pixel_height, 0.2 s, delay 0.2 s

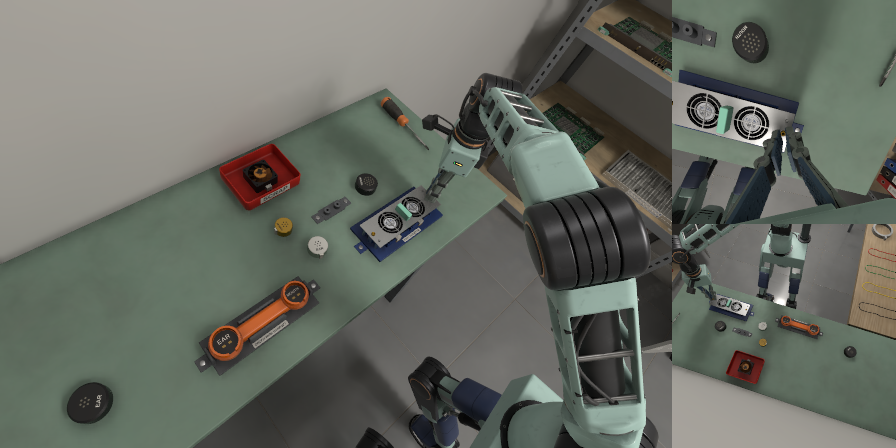R 336 666 523, 0 100 0, 34 0 94, 8. Base. Camera 722, 13 84 52, 99 -15 0

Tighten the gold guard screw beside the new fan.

R431192056500611500492 B500500500
